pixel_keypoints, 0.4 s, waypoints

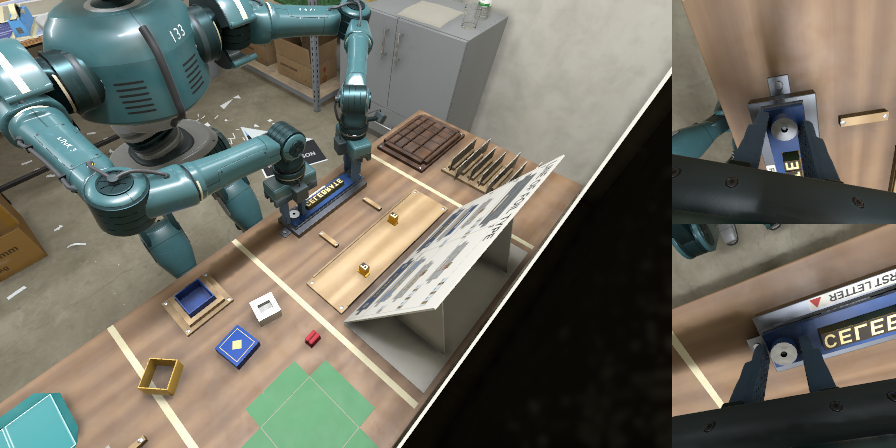R -100 -25 861, -1 65 76, 76 -48 43, 33. L 41 -138 957, 0 65 76, 40 70 -59, 33. Base. Camera 1534, 0 -65 -76

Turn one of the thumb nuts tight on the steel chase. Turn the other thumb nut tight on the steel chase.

R453426499453495494461471506 L516364500523426506506415494 B500500500
